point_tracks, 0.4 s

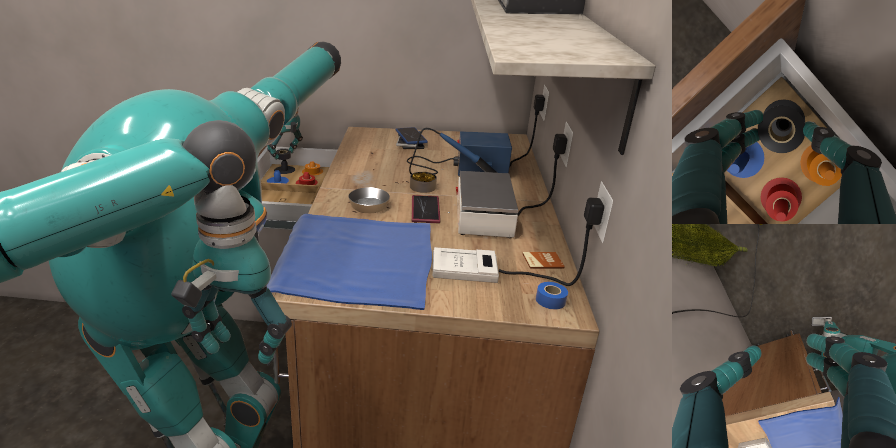R -112 141 666, 1 88 47, -90 -19 38, 50, tips 0 -34 145, 12 33 146, -12 33 146. L -174 -243 1883, -17 72 67, 81 -28 51, 43, tips 0 29 145, 12 -30 146, -12 -33 146. Base. Camera 757, -1 -88 -47
0: (229.7, 255.9, 0.610)
1: (265.3, 351.4, 0.653)
2: (215.3, 335.2, 0.679)
3: (0.000, -0.034, 0.145)
4: (0.012, 0.033, 0.146)
5: (-0.012, 0.033, 0.146)
10: (286.7, 119.6, 1.803)
11: (290.8, 148.1, 1.899)
12: (274.5, 152.2, 1.867)
13: (0.000, 0.029, 0.145)
14: (0.012, -0.030, 0.146)
15: (-0.012, -0.033, 0.146)
base: (0.000, 0.000, 0.000)

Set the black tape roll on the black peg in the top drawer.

0: (229.7, 256.1, 0.610)
1: (265.4, 351.7, 0.653)
2: (215.1, 335.4, 0.679)
10: (286.9, 120.4, 1.806)
11: (289.1, 149.2, 1.899)
12: (276.6, 152.3, 1.875)
13: (0.000, 0.017, 0.142)
14: (0.012, -0.017, 0.144)
15: (-0.012, -0.026, 0.145)
